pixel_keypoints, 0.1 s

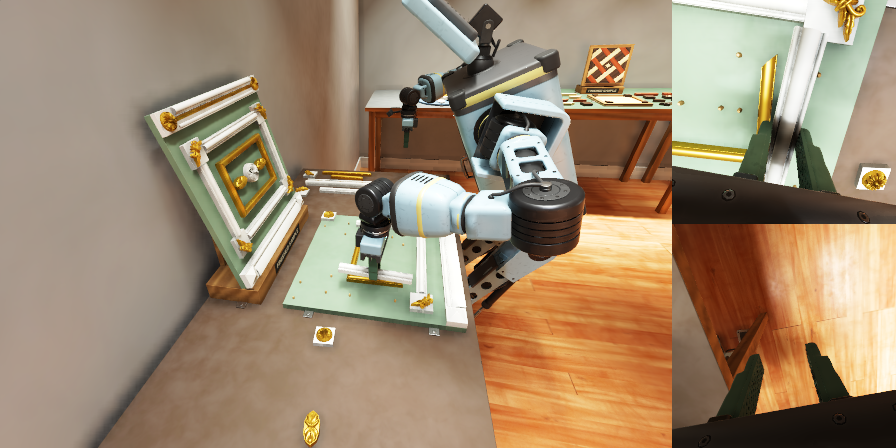R 329 -381 1527, 4 84 54, 18 -54 82, 44. L 97 117 811, 5 84 54, -30 53 -79, 25. Base. Camera 623, -5 -84 -54

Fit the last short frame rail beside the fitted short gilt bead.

R570339500 L536526478535592484536578476 B500500500
